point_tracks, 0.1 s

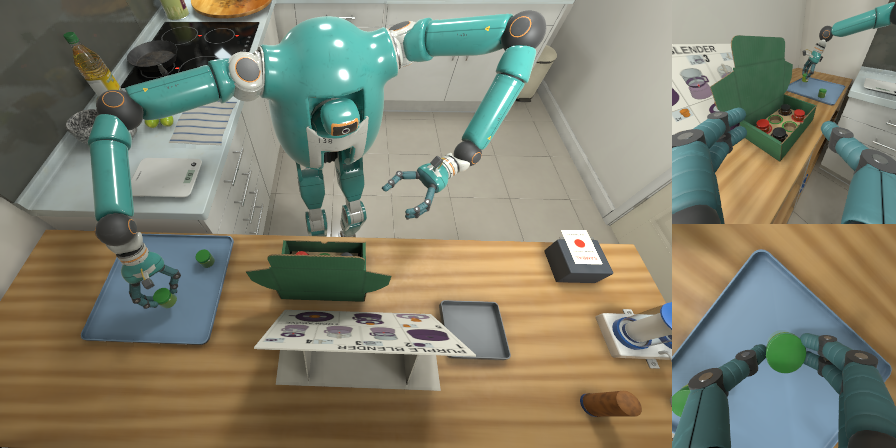R -465 190 816, 6 76 65, -77 45 -46, 36, tips 0 -27 145, 12 25 146, -12 27 146. L 170 -66 824, -83 55 -8, -52 -72 46, 84, tips 0 51 145, 12 -50 146, -12 -50 147. Base. Camera 882, -1 -53 -85
0: (140.3, 263.9, 0.738)
1: (172.0, 288.2, 0.829)
2: (150.7, 299.7, 0.803)
3: (0.000, -0.027, 0.145)
4: (0.012, 0.025, 0.146)
5: (-0.012, 0.027, 0.146)
10: (433.4, 174.8, 0.834)
11: (386.3, 185.9, 0.847)
12: (409.9, 212.0, 0.800)
13: (0.000, 0.051, 0.145)
14: (0.012, -0.050, 0.146)
15: (-0.012, -0.050, 0.147)
base: (0.000, 0.000, 0.000)

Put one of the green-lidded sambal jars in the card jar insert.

0: (153.3, 248.9, 0.728)
1: (181.2, 276.5, 0.815)
2: (165.7, 284.8, 0.797)
3: (0.000, -0.013, 0.141)
4: (0.012, 0.016, 0.144)
5: (-0.012, 0.015, 0.143)
10: (433.4, 174.8, 0.834)
11: (386.3, 186.0, 0.847)
12: (410.0, 212.1, 0.800)
